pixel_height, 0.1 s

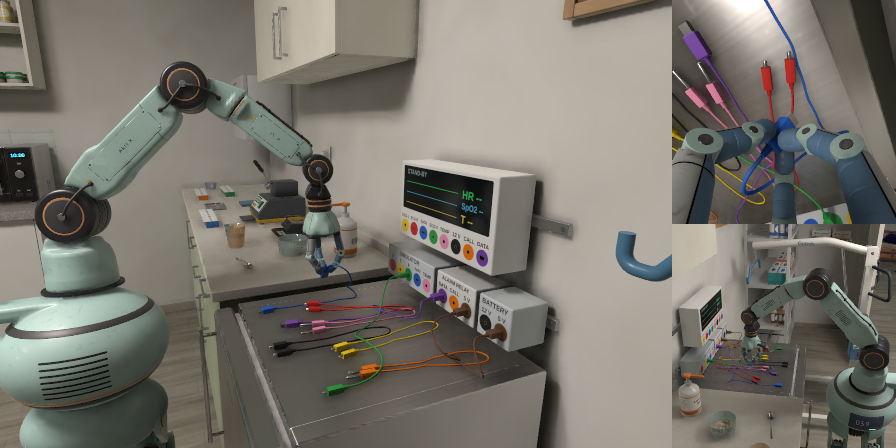R -31 370 1020, 6 100 -4, 61 0 79, 8, tips 0 -17 146, 3 2 140, -13 8 146. Base. Camera 483, 0 24 97, 100 0 0

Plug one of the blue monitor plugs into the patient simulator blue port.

R334267113510530485492t500515493i495497496m514484489 B500500500
